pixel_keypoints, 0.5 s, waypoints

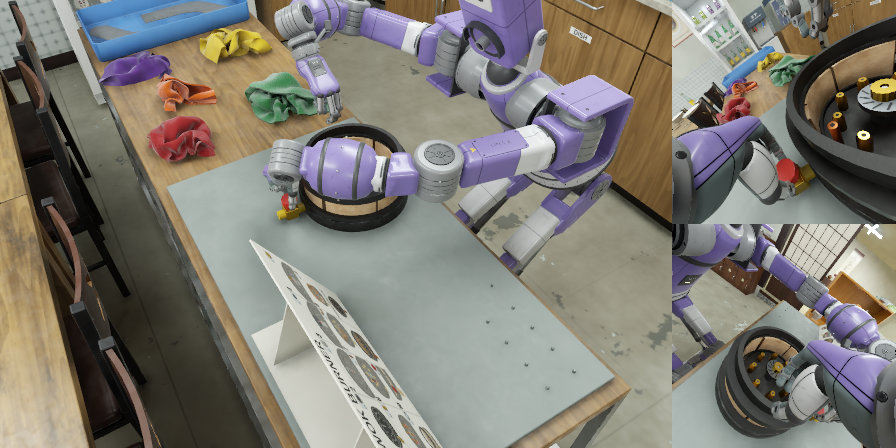R -19 -264 1330, 4 69 73, 50 61 -61, 22, tips 15 28 124, 23 66 125, 6 66 126, -10 40 66. L -109 -61 1302, 8 69 72, 41 63 -65, 17, tips 11 -24 124, 15 -68 125, 7 -46 63, -10 -43 56. Base. Camera 967, -4 -69 -73

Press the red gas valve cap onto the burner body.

R481250497481310499488326495t499499500i500500500m499500500r500500500 L445400498456468496449451500t500501500i500498500m500501501r500501500 B500500500
